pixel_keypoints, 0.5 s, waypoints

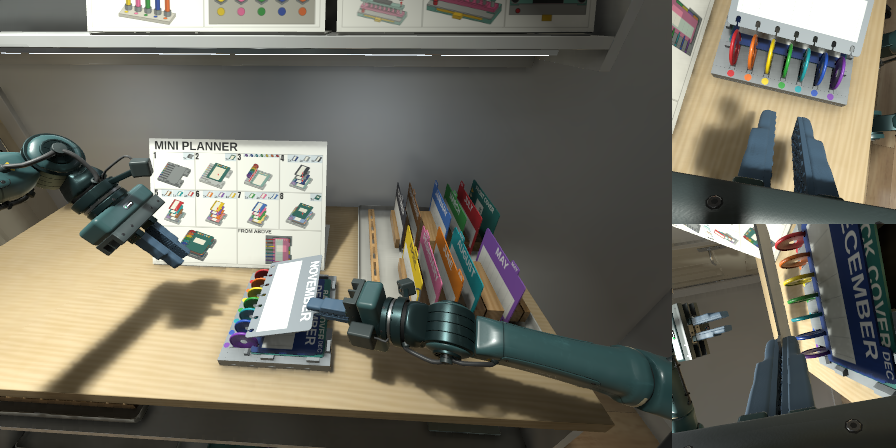R -33 138 482, -89 -2 46, 26 80 54, 1. L -271 54 493, 59 67 45, -4 58 -81, 15. Base. Head -6 35. Camera 489, 0 -82 -57

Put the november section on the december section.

R548649531479625528482634522 L277473499 B500500500 E501500
